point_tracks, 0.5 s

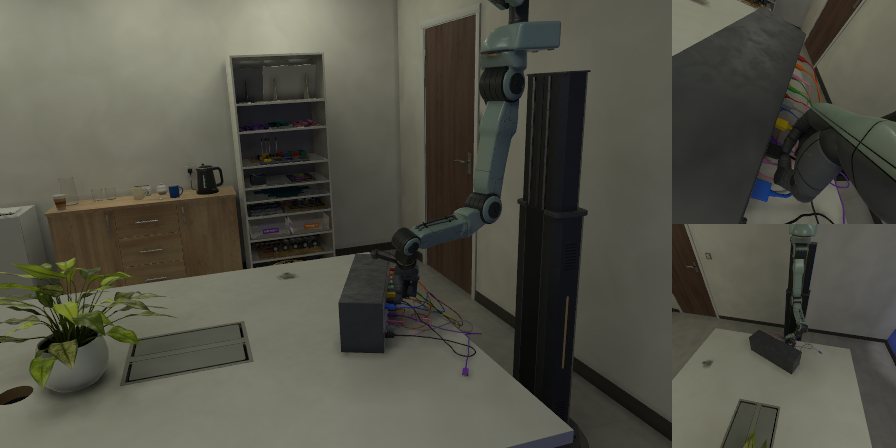R 213 273 1718, -10 99 9, 31 -5 95, 0, tips 22 46 128, 25 66 130, 8 53 88, -13 48 79. Base. Camera 1574, -5 -96 -26
0: (402.0, 268.8, 1.707)
1: (397.4, 304.3, 1.708)
2: (398.6, 303.1, 1.727)
3: (0.022, 0.046, 0.128)
4: (0.025, 0.066, 0.130)
5: (0.008, 0.053, 0.088)
6: (-0.013, 0.048, 0.079)
base: (0.000, 0.000, 0.000)

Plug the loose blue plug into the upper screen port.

0: (400.6, 268.5, 1.705)
1: (396.0, 304.1, 1.706)
2: (397.2, 302.9, 1.725)
3: (0.024, 0.060, 0.121)
4: (0.028, 0.051, 0.122)
5: (0.008, 0.052, 0.080)
6: (-0.013, 0.049, 0.072)
